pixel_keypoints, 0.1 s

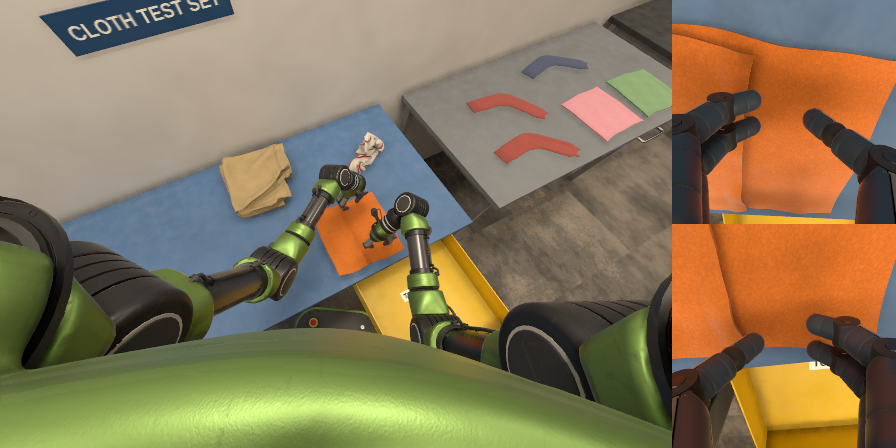R 151 69 917, 0 40 91, 91 -38 17, 32, tips 0 -24 144, 12 25 146, -12 25 146. L 61 -83 984, 0 40 92, 89 -42 18, 32, tips 0 23 144, 12 -26 146, -12 -26 146. Base. Head 5 66. Camera 1740, 0 -41 -91

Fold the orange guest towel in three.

R551502488540525490550519488t500508499i500493499m500492499 L521436488523459489514465491t500493499i500506499m500507499 B500500500 E500500
